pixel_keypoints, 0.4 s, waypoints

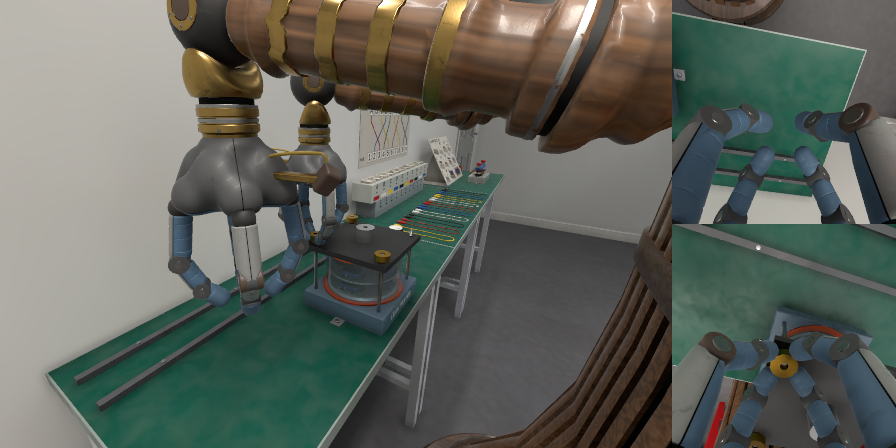R -42 19 628, -1 94 34, 88 -15 45, 24, tips 0 -22 178, 22 -1 178, 0 22 178, -22 0 178. L -109 78 373, -1 94 35, 37 32 -87, 38, tips 0 29 179, 29 -1 179, 0 -29 179, -29 0 179. Camera 1205, 1 -94 -34

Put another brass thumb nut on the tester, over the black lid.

R478425500467514498489508502t500497500i503500500m500503500r497500500 L422438621441579627417554593t500500501i500500500m500500500r500500500
